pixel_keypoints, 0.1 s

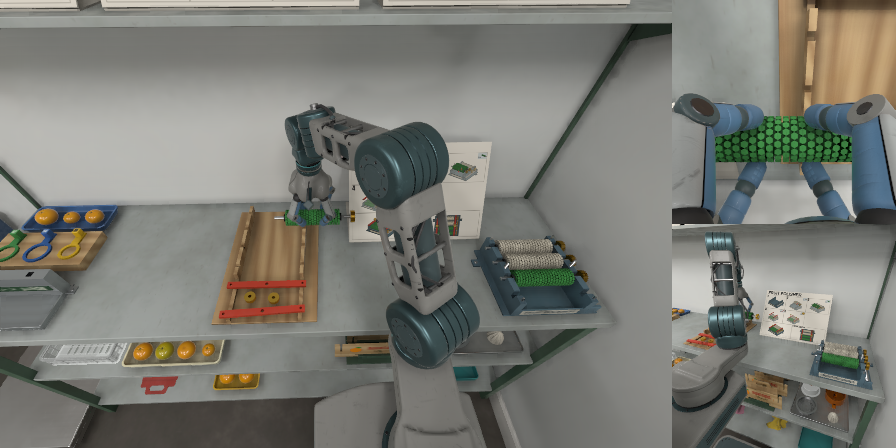R -64 -29 807, 0 64 77, -73 -53 44, 59, tips 0 -39 156, 39 0 156, 0 39 156, -39 0 156. Base. Camera 719, 0 -68 -73

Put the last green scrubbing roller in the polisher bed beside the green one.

R497447467505506470489489464t500522492i464500483m500465484r536500483 B500500500
